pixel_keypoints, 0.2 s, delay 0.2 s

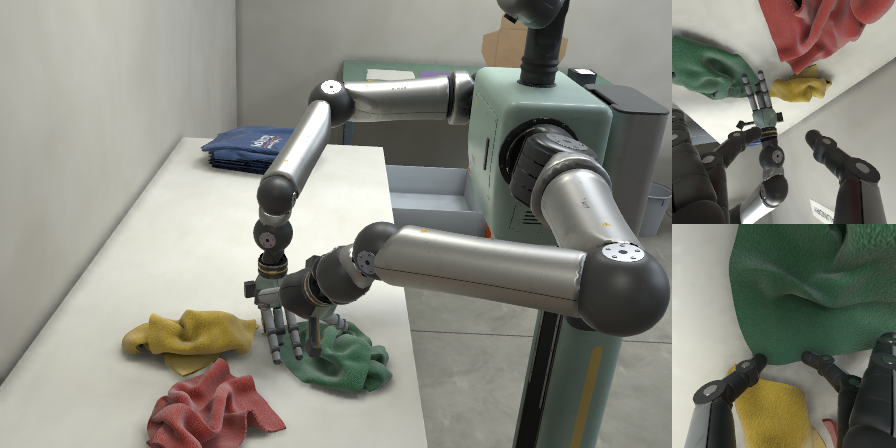R -133 229 1437, -5 91 41, 38 40 -83, 39, tips 0 -29 145, 23 101 131, 0 27 146, -23 102 129. L -83 136 1133, -41 29 87, -91 -17 -37, 50, tips 0 34 145, 23 -103 129, 0 -33 146, -23 -101 131. Base. Camera 1625, 5 -91 -41

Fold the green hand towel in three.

R436591499433657495439674503t500508500i500503498m500493500r500500499 L476599500427618499469626501t500500500i500500500m500500500r500498498 B500500500
